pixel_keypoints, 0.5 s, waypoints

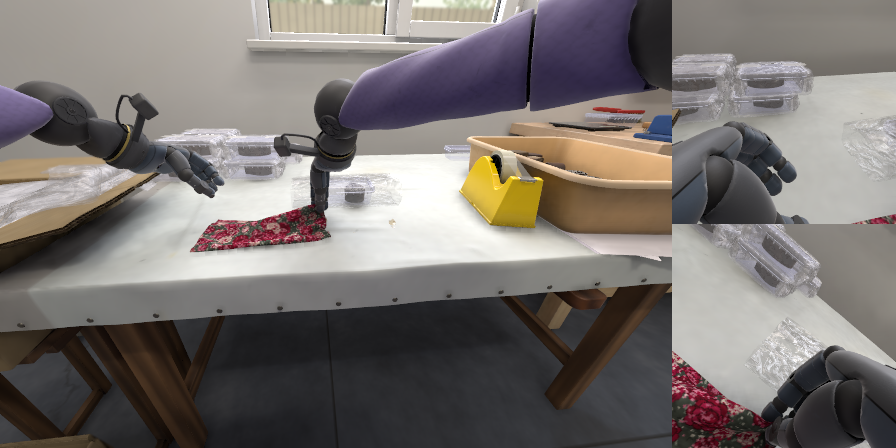R -32 -41 488, -7 88 47, -11 -48 87, 0, tips 16 33 106, 26 42 107, 7 42 107. L -234 -70 460, 61 64 46, 21 43 -88, 30, tips 16 -18 105, 26 -63 106, 7 -63 106. Head -6 27. Camera 989, 0 -89 -47

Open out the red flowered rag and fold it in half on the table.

R487378484484471516484463512t505535480i500477483m500486492 L313365500371450495378436505t500500500i500500500m500500500
